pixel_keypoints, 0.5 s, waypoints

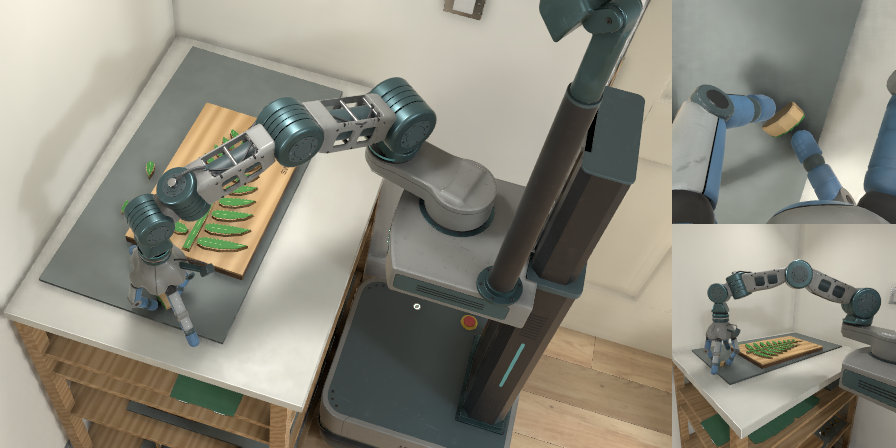R -341 146 1670, -7 58 81, -82 43 -38, 28, tips 0 -23 158, 122 0 140, 0 23 157, -122 0 140. Base. Camera 1491, 8 -58 -81

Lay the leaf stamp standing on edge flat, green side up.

R323545482346584486311608480t500482500i502500499m500518500r498500499 B500500500
